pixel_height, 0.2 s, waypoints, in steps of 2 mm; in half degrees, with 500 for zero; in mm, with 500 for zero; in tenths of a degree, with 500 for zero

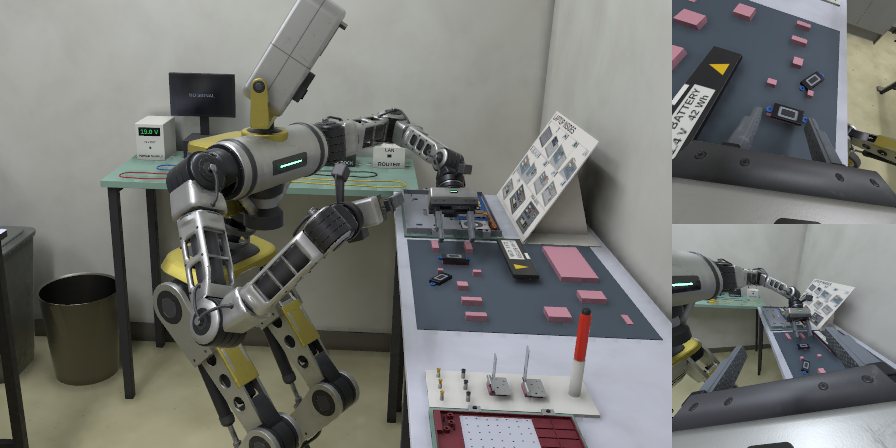R 73 407 1309, 38 8 92, 87 -36 -32, 110. L 290 556 1564, 3 65 -76, -100 1 -3, 60. Base. Camera 1415, 1 32 95, 100 -2 0

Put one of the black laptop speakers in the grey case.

L454240427500508500500 B500500500
